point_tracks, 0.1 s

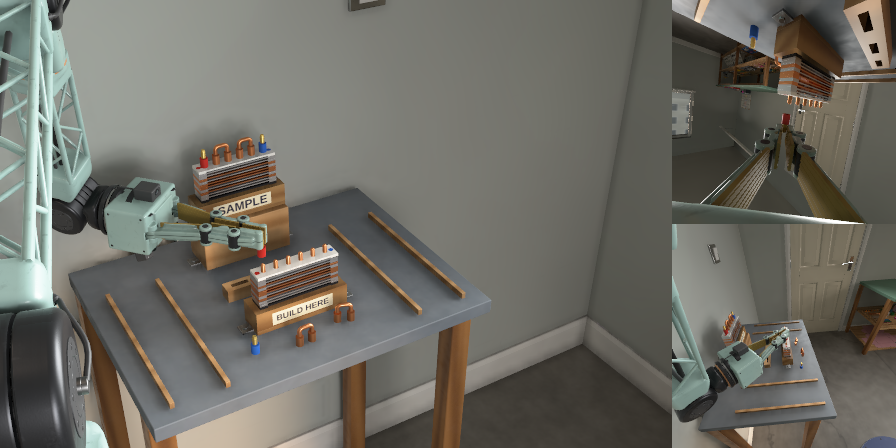R -140 19 1493, 96 17 -22, 28 -51 81, 7. Base. Camera 1795, -1 -85 -53
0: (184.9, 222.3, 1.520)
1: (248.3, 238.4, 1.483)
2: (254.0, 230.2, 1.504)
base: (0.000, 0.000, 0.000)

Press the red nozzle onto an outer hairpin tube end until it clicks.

0: (184.1, 227.6, 1.525)
1: (248.3, 240.8, 1.489)
2: (252.4, 234.5, 1.506)
